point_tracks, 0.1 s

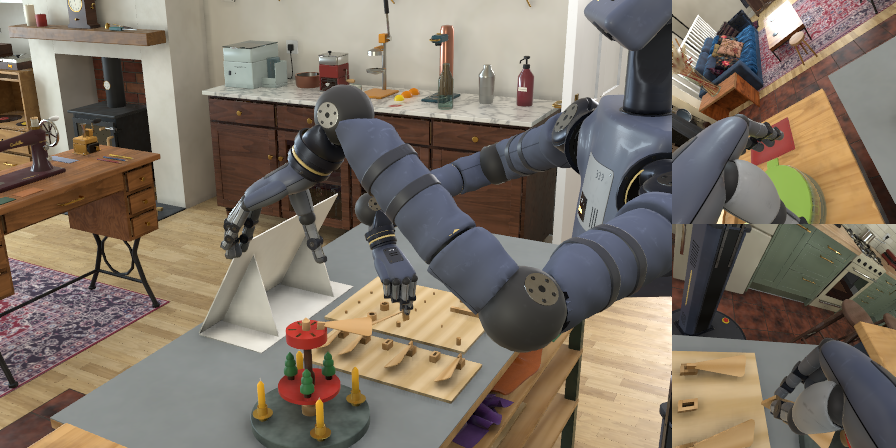R 147 177 1717, 8 93 35, 39 30 -87, 0, tips 15 40 124, 16 56 125, 7 44 63, -10 42 56, -22 41 51. L -77 35 1091, 3 94 35, 94 10 -34, 96, tips 15 12 123, 21 -106 124, 4 -106 125, -13 -107 122, -28 -104 102. Base. Camera 930, -3 -94 -35
0: (401.0, 254.4, 1.675)
1: (401.6, 304.4, 1.726)
2: (405.9, 308.0, 1.708)
3: (0.015, 0.040, 0.124)
4: (0.016, 0.056, 0.125)
5: (0.007, 0.044, 0.063)
6: (-0.010, 0.042, 0.056)
7: (-0.022, 0.041, 0.051)
10: (273.3, 163.9, 1.050)
11: (318.0, 253.7, 1.072)
12: (240.0, 244.5, 1.111)
13: (0.015, 0.012, 0.123)
14: (0.021, -0.106, 0.124)
15: (0.004, -0.106, 0.125)
16: (-0.013, -0.107, 0.122)
17: (-0.028, -0.104, 0.102)
base: (0.000, 0.000, 0.000)

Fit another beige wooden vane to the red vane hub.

0: (386.4, 248.9, 1.652)
1: (389.2, 300.0, 1.701)
2: (391.2, 303.9, 1.682)
3: (0.015, 0.049, 0.122)
4: (0.017, 0.048, 0.123)
5: (0.007, 0.045, 0.062)
6: (-0.011, 0.044, 0.055)
7: (-0.022, 0.042, 0.050)
10: (273.2, 164.2, 1.049)
11: (318.0, 254.1, 1.071)
12: (240.0, 244.9, 1.111)
